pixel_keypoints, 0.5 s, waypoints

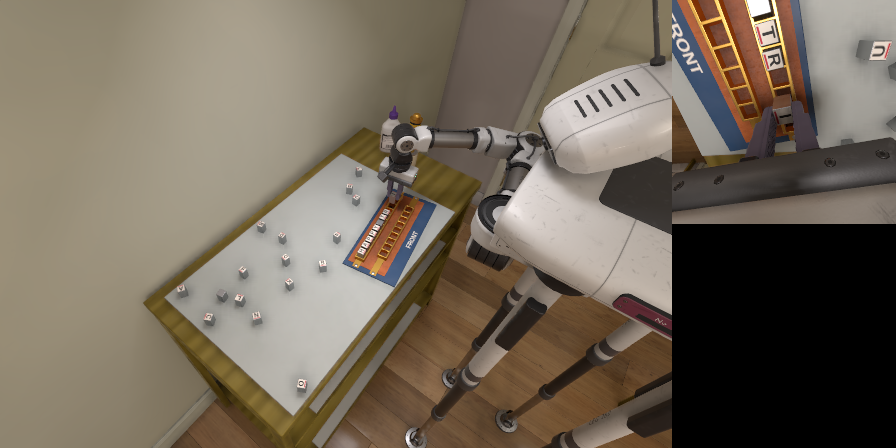R 190 -98 1241, -1 65 76, -88 -37 30, 19. Base. Camera 967, 1 -65 -76

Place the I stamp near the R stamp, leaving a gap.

R561419513559462514553459510 B500500500
